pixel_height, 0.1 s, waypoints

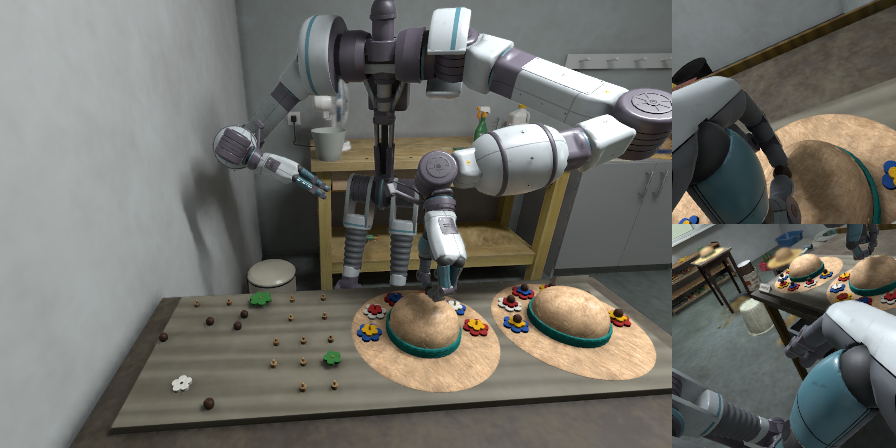R -85 339 1051, 58 62 53, 65 4 -76, 119, tips 21 -14 152, 30 130 154, 6 130 155. L 190 428 593, -12 99 -8, -24 4 97, 2, tips 24 -41 133, 27 -72 135, 9 -56 79. Base. Camera 541, 0 41 91, 100 1 0

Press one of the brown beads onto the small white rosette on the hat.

R308183202500500500500t500500500 L451284099501500500498t502487494i503513493m500500500 B501500500
